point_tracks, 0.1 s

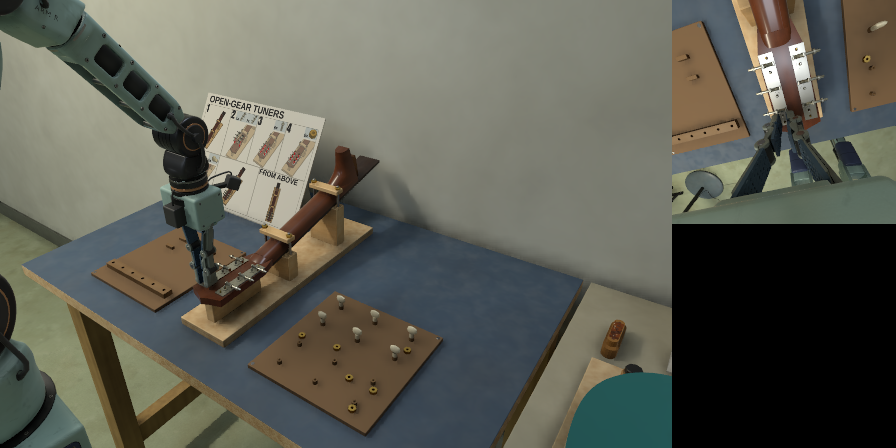R -246 94 999, 2 86 51, 81 29 -52, 11. Base. Camera 672, -2 -87 -50
0: (194.7, 217.7, 0.939)
1: (199.1, 270.1, 1.007)
2: (210.0, 275.5, 0.991)
base: (0.000, 0.000, 0.000)

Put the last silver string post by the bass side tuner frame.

0: (194.7, 217.6, 0.939)
1: (198.5, 269.7, 1.008)
2: (210.7, 275.7, 0.991)
